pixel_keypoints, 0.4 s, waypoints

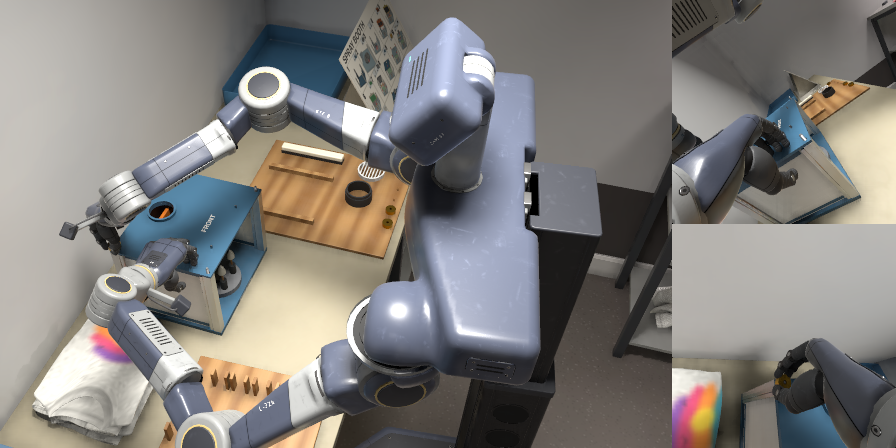R -443 42 1408, 0 69 72, -66 -54 52, 12, tips 16 34 123, 24 56 124, 6 65 126, -10 43 56, -22 42 51. L -290 94 1375, 13 34 93, -28 91 -29, 35, tips 15 -22 124, 21 -71 125, 4 -72 126, -12 -72 121, -27 -73 109. Base. Camera 2055, 0 -69 -72

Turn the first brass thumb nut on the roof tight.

R262464502278533503275524500t504529487i497489496m499477490r500500500l501499500 L329545504346592504355557503t500500500i500500500m500505500r500500500l500500500
